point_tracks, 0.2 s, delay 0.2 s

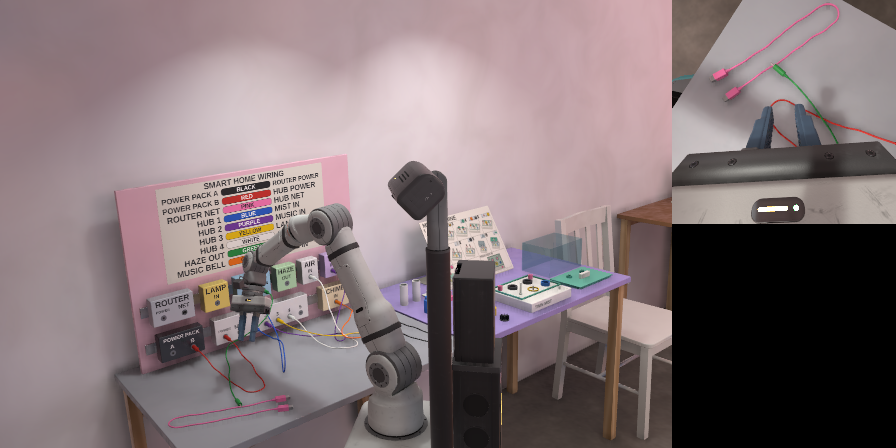R -265 336 1881, -10 96 -26, -95 -1 31, 26. Base. Camera 1691, -6 -97 -25
0: (251.0, 296.0, 1.912)
1: (252.8, 336.6, 1.874)
2: (238.8, 335.6, 1.888)
base: (0.000, 0.000, 0.000)

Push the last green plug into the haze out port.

0: (234.1, 320.1, 1.861)
1: (246.7, 360.1, 1.833)
2: (230.8, 362.5, 1.825)
